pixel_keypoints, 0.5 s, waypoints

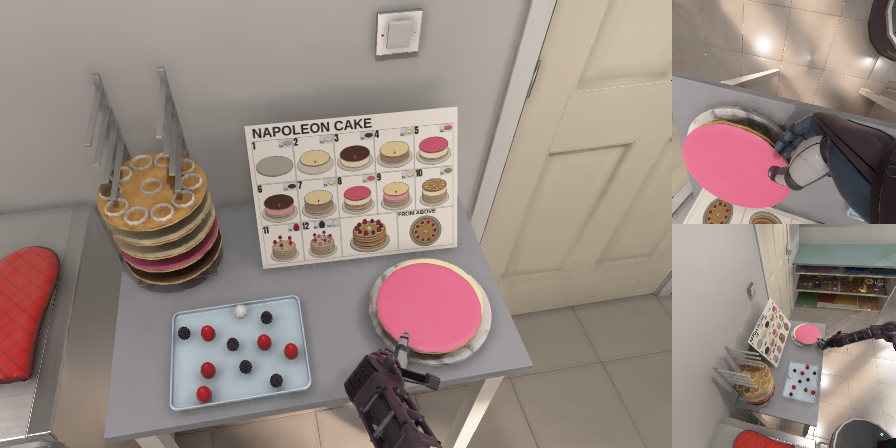R 119 212 940, 36 -53 77, -8 80 59, 19, tips 12 24 104, 20 55 106, 5 55 105, -8 34 55, -18 32 50. Base. Camera 1721, -1 -65 -76

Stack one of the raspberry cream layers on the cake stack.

R551743513572657514568676510t500500500i500501500m500500500r500500500l500500500 B500500500
